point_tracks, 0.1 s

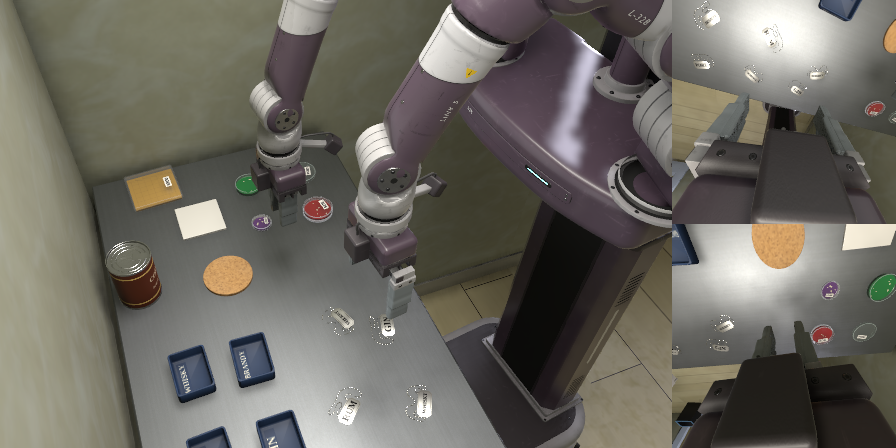R -90 -23 1111, -2 67 75, -45 -67 59, 29. L 57 78 889, 0 67 74, -46 -66 60, 94. Camera 1764, 1 -67 -74
0: (279.1, 157.7, 1.021)
1: (288.3, 219.0, 1.096)
2: (276.9, 200.0, 1.125)
10: (381.3, 220.7, 0.800)
11: (356.4, 251.2, 0.923)
12: (397.7, 310.2, 0.855)

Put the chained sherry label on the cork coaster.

0: (291.8, 184.4, 0.999)
1: (300.5, 245.6, 1.073)
2: (288.5, 225.7, 1.103)
10: (381.6, 220.8, 0.800)
11: (356.5, 251.3, 0.923)
12: (397.9, 310.3, 0.855)
